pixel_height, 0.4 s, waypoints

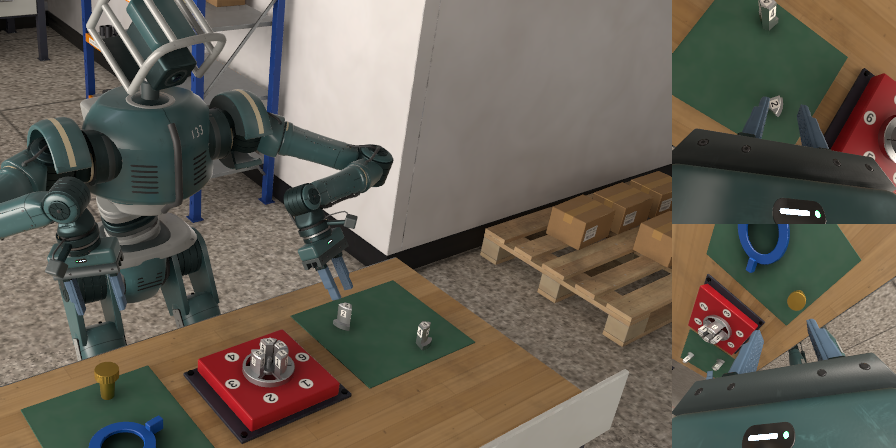R -326 859 1196, 22 98 3, -98 22 -3, 62. L 106 975 1481, 47 83 -29, -52 0 -85, 40. Base. Camera 1071, 5 48 87, 100 -10 0

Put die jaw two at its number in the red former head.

R100304211 L343288090500498500500 B500500500
